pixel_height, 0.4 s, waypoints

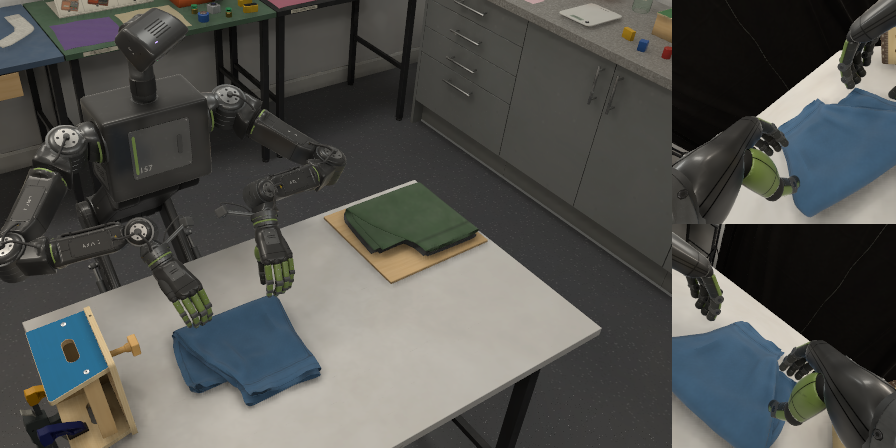R -257 1199 1187, 24 97 -10, 66 -24 -71, 46, tips 14 16 124, 21 77 126, 4 77 125, -12 78 122, -28 80 109. L -107 1205 1291, 0 97 -25, -39 23 89, 46, tips 15 -16 124, 21 -78 125, 4 -78 126, -13 -78 122, -27 -80 110. Base. Camera 1315, 3 62 79, 100 -5 0

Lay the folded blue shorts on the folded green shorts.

R183308087499499505500t500500500m500500500r500500500l500500500 L254280082505501497500t500500500i500500500m500500500r500500500l500500500
